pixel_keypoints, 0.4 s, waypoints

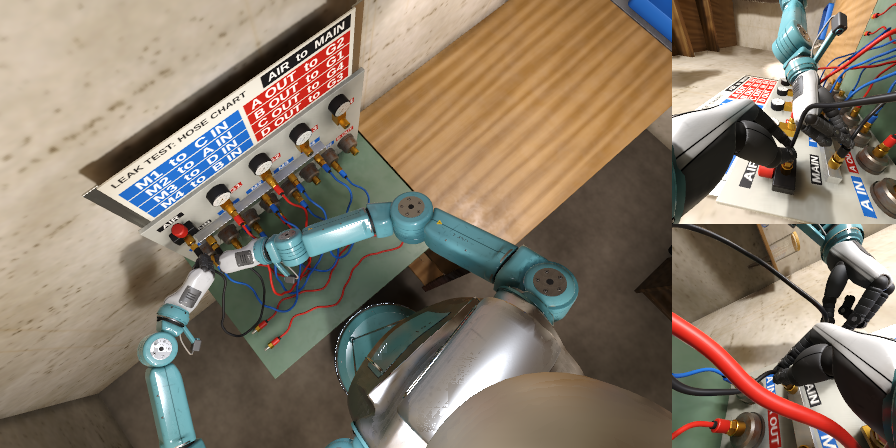R -285 89 1075, -51 -2 86, -83 25 -49, 0, tips 12 40 126, 18 49 125, 6 45 63. L -312 84 977, -18 -54 82, -68 67 30, 0, tips 14 -38 125, 16 -55 126, 7 -45 63. Base. Camera 2104, 0 -25 -97

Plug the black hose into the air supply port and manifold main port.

R403553502392546501384549501t507533486i505472485m500500500 L359600502361552501366544502t503476490i504524489m500500500 B500500500
